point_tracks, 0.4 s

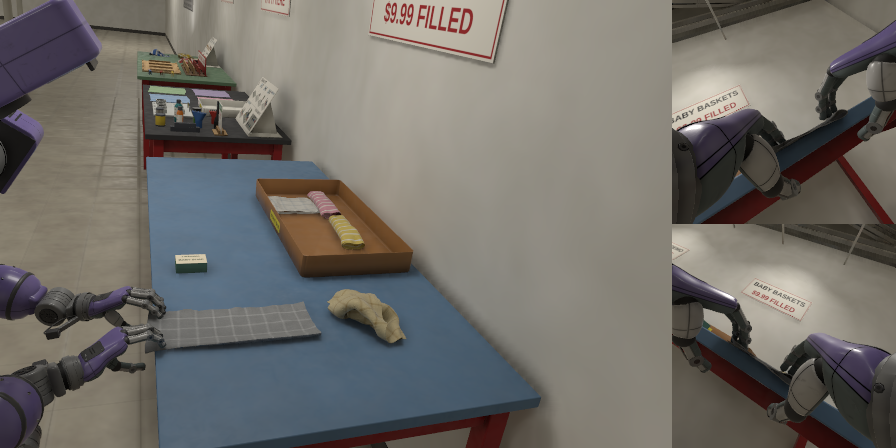R -393 267 1109, 61 33 72, 49 -87 -1, 53, tips 15 13 124, 21 81 125, 4 81 125, -13 82 122. L -423 227 1211, 80 56 21, -60 74 31, 54, tips 15 -13 124, 21 -82 125, 4 -82 126, -12 -81 121. Base. Camera 694, 12 -92 -37
0: (93.0, 340.9, 1.022)
1: (138.2, 366.1, 1.109)
2: (155.3, 335.7, 1.108)
3: (0.015, 0.013, 0.124)
4: (0.021, 0.081, 0.125)
5: (0.004, 0.081, 0.125)
6: (-0.013, 0.082, 0.122)
10: (102.5, 294.5, 1.186)
11: (141.6, 333.4, 1.223)
12: (157.5, 311.4, 1.200)
13: (0.015, -0.013, 0.124)
14: (0.021, -0.082, 0.125)
15: (0.004, -0.082, 0.126)
16: (-0.012, -0.081, 0.121)
base: (0.000, 0.000, 0.000)

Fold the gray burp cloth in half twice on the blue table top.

0: (93.0, 339.3, 1.022)
1: (139.1, 363.2, 1.109)
2: (154.4, 335.8, 1.108)
3: (0.015, 0.016, 0.124)
4: (0.021, 0.077, 0.125)
5: (0.004, 0.078, 0.125)
6: (-0.013, 0.077, 0.122)
10: (101.6, 293.3, 1.184)
11: (141.2, 331.7, 1.219)
12: (156.1, 311.2, 1.199)
13: (0.015, -0.016, 0.124)
14: (0.021, -0.078, 0.125)
15: (0.004, -0.078, 0.126)
16: (-0.012, -0.078, 0.121)
